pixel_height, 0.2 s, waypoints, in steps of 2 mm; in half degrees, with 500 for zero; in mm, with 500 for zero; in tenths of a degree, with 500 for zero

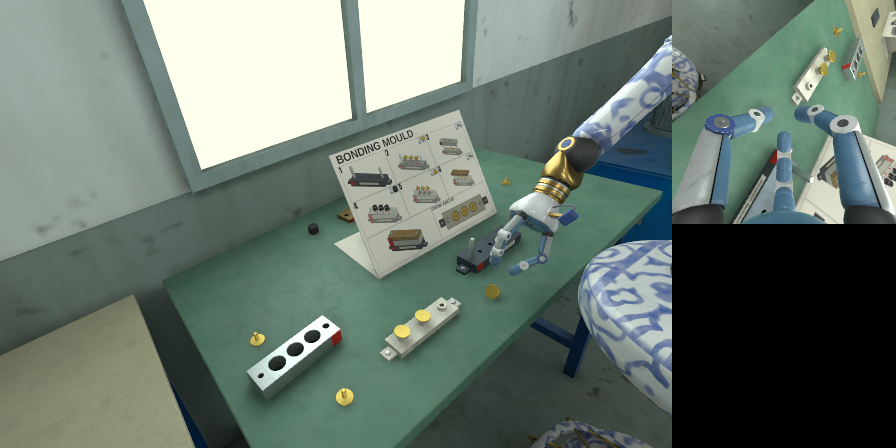R 275 477 572, -63 67 -39, -73 -33 60, 30, tips 0 -23 147, 19 11 147, -20 12 147. Base. Camera 1375, -6 52 85, 99 12 0

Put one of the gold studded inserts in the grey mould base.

R501262449507503482501t500500500i501500500m500500500
